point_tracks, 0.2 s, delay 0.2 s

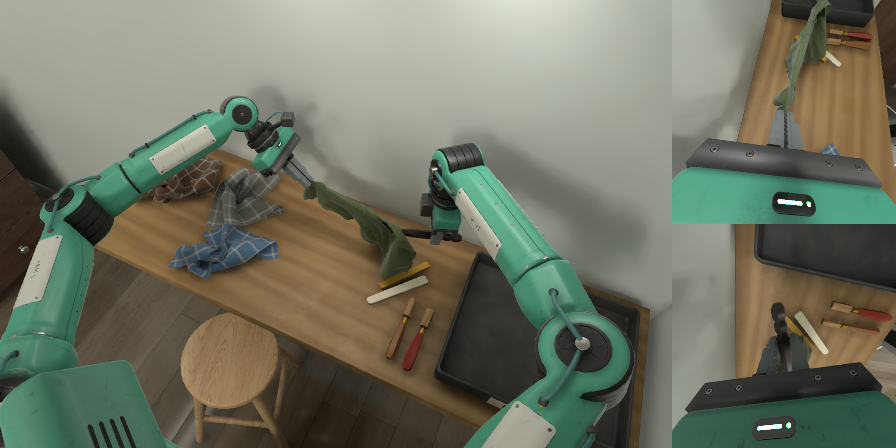R 208 22 966, -1 59 81, -8 81 -59, 18. L -68 -99 1046, 64 63 45, -43 77 -47, 2. Base. Camera 927, 0 -60 -80
0: (446.1, 197.1, 0.869)
1: (433.9, 226.0, 0.977)
2: (434.7, 240.8, 0.955)
10: (267.8, 142.3, 0.993)
11: (302.7, 183.0, 1.041)
12: (307.2, 176.0, 1.052)
base: (0.000, 0.000, 0.000)

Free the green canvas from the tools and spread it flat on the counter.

0: (448.3, 198.4, 0.869)
1: (437.0, 230.9, 0.971)
2: (437.6, 238.9, 0.959)
10: (271.2, 142.9, 0.991)
11: (306.2, 183.1, 1.041)
12: (310.1, 176.7, 1.050)
